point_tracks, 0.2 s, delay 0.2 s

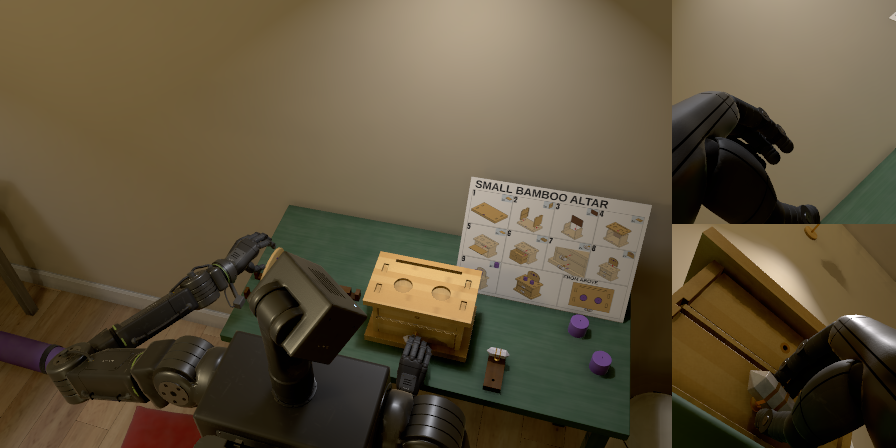R 182 286 1537, 30 -60 74, 4 -77 -64, 19, tips 14 25 104, 16 58 106, 3 55 105, -11 50 102, -23 52 91. L -167 77 1552, 47 9 88, -39 91 11, 43, tips 12 -11 104, 18 -67 105, 3 -67 105, -10 -67 102, -24 -69 92. Base. Camera 1342, -6 -71 -70
0: (400.5, 383.3, 1.447)
1: (410.9, 349.1, 1.549)
2: (412.9, 338.3, 1.524)
3: (0.014, 0.025, 0.104)
4: (0.016, 0.058, 0.106)
5: (0.003, 0.055, 0.105)
6: (-0.011, 0.050, 0.102)
7: (-0.023, 0.052, 0.091)
10: (235.2, 252.3, 1.447)
11: (260.6, 266.9, 1.556)
12: (270.5, 243.0, 1.549)
13: (0.012, -0.011, 0.104)
14: (0.018, -0.067, 0.105)
15: (0.003, -0.067, 0.105)
16: (-0.010, -0.067, 0.102)
17: (-0.024, -0.069, 0.092)
base: (0.000, 0.000, 0.000)

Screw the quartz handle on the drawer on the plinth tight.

0: (395.4, 390.9, 1.436)
1: (412.4, 358.1, 1.535)
2: (406.8, 343.8, 1.511)
3: (0.013, 0.020, 0.104)
4: (0.017, 0.060, 0.105)
5: (0.003, 0.060, 0.105)
6: (-0.011, 0.060, 0.102)
7: (-0.023, 0.061, 0.091)
10: (235.2, 252.4, 1.447)
11: (260.5, 266.9, 1.556)
12: (270.5, 243.0, 1.549)
13: (0.013, -0.011, 0.104)
